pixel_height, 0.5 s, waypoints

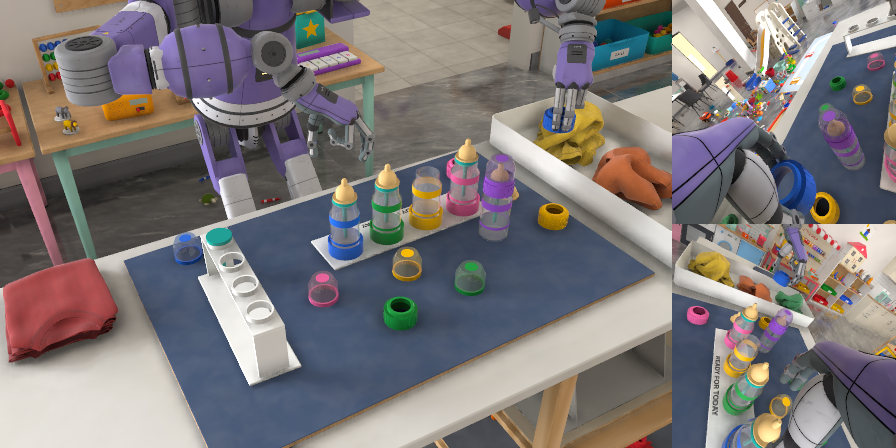R -19 615 1081, 1 100 0, 99 -1 -12, 76, tips 15 1 124, 24 92 125, 6 92 126, -10 40 66. L 407 608 1175, 1 100 0, 21 0 98, 51, tips 14 -13 124, 24 -80 125, 6 -79 126, -10 -43 56. Base. Camera 841, -2 58 81, 100 4 0

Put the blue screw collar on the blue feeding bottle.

R335161202473483493499t500501500i500499500m501500500r500500500 L530121233500485500486t502486499i500508499m500507499r500500500 B500500500
